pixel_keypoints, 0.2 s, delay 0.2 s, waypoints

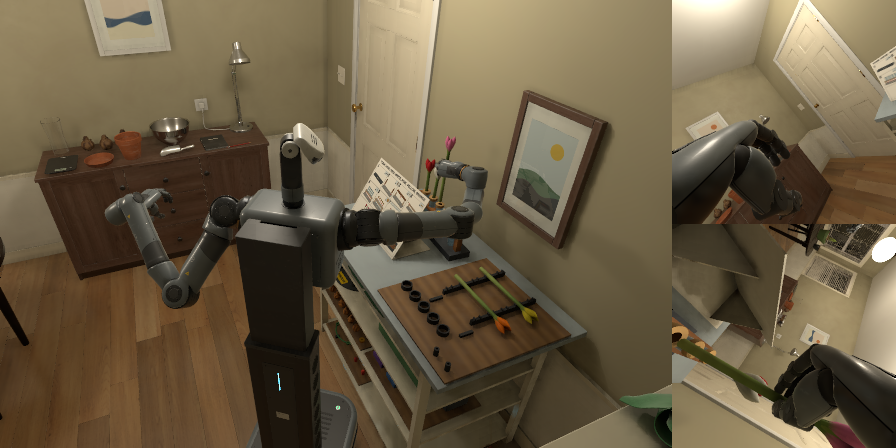R 460 -238 1854, 19 -35 92, -98 -11 17, 7, tips 17 34 123, 24 58 125, 6 58 125, -14 42 57. L -645 -61 1673, 15 36 92, -22 92 -33, 45, tips 17 -16 123, 26 -77 124, 6 -77 124, -13 -41 67. Base. Camera 1186, 0 -83 -56

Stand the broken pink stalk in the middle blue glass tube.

R609426499611416500607415499t502515495i499492497m500492497r500499501 L312454500325488499333461501t500500500i500500500m500501500r500500500 B500500500
